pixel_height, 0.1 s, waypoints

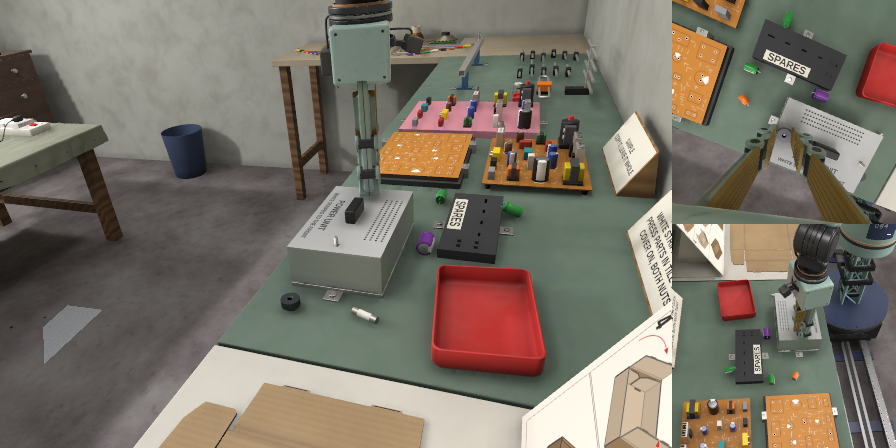R 28 321 741, 0 100 0, -9 0 -100, 29. Camera 417, -4 48 88, 100 9 0

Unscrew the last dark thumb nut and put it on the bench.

R369176096500499500485
